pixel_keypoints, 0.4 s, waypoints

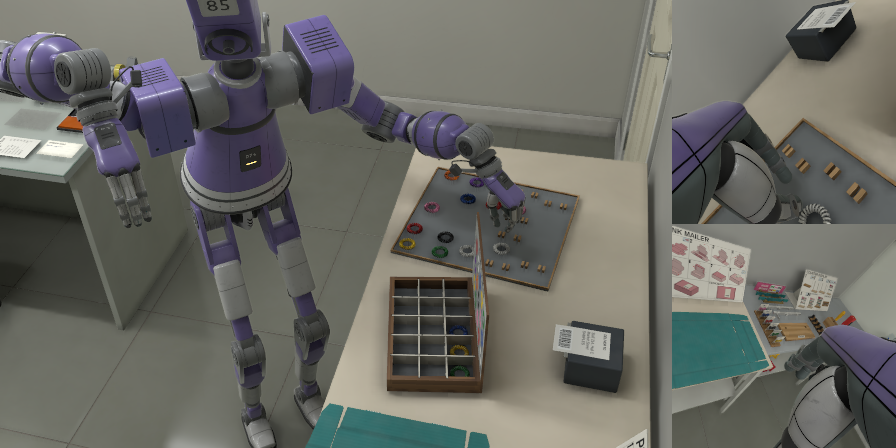R -341 -46 1372, 6 76 64, 43 56 -71, 96, tips 15 -12 123, 21 106 124, 4 106 125, -13 107 122. L 407 2 1980, 5 77 64, -75 -39 53, 5, tips 15 -32 124, 16 -61 126, 6 -43 74, -10 -40 66. Base. Camera 1397, -6 -77 -64

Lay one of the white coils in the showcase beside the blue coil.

R283371500 L675466519666519518675525519t501500501i500500500m500500500r500500500
